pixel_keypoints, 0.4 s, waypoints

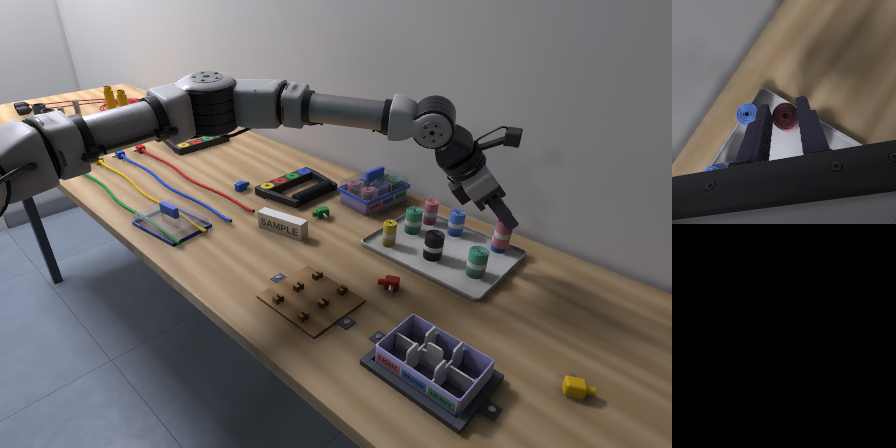R 298 -12 794, 65 66 37, -2 51 -86, 26. Base. Camera 499, 1 -86 -51

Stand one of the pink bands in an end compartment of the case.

R608416418648492405651501430 B500500500
